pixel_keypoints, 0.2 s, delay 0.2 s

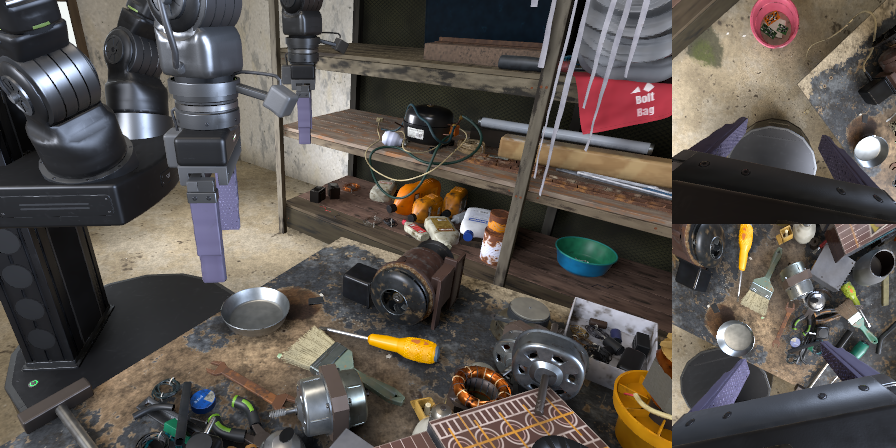R -136 23 508, -2 89 46, 8 46 -89, 110. L -66 -207 935, 0 89 46, 3 46 -89, 110. Camera 496, 2 -89 -45

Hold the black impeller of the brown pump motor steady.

R403400519418508504403582529 L468293460467396468487364462
